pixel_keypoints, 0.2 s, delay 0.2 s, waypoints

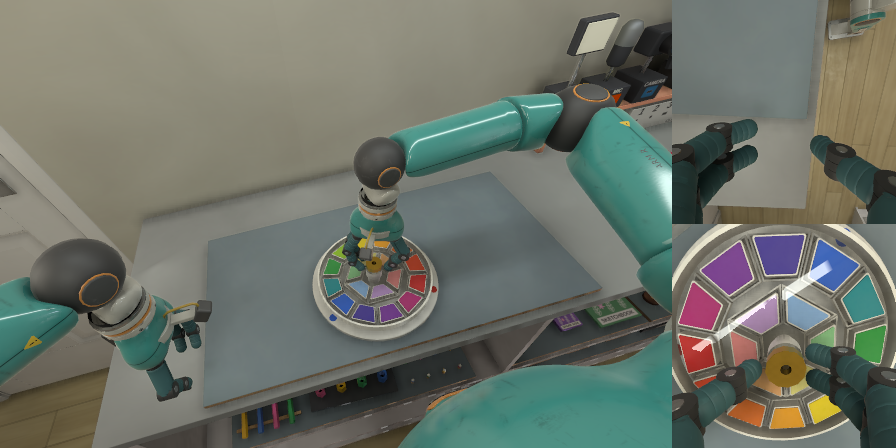R 75 74 619, 6 67 74, -96 -15 22, 34, tips 0 -26 145, 12 25 147, -12 25 147. L -226 207 482, 9 67 74, 24 70 -67, 41, tips 0 30 145, 12 -29 146, -12 -29 146. Base. Camera 591, -9 -67 -73

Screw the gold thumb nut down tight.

R538490506549542531526568473t500500500i500499500m500499500 L308652502348733504351677498t500500500i500500500m500500500 B500500500
